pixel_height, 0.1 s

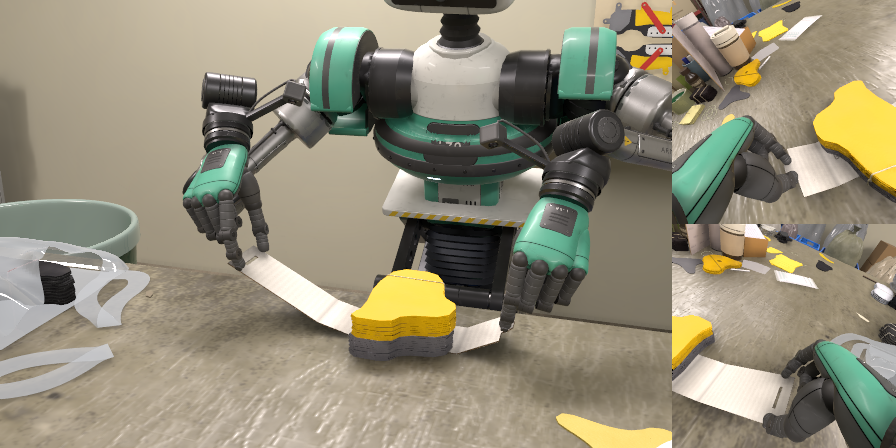R -110 284 817, 28 95 -10, -33 0 -94, 34, tips 16 12 124, 15 77 126, 6 45 63, -10 41 57, -22 41 51. L 192 323 709, -23 97 9, 33 -1 94, 3, tips 16 -34 125, 16 -59 126, 6 -45 63, -10 -42 56, -22 -41 51. Base. Camera 365, 0 29 96, 100 1 0

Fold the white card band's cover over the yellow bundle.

R257236101505500514485t500510499i501491499m500500500r499500499l500500500 L502307048493501482497t500489497i501510497m500500500r499500500l500500500 B500500500
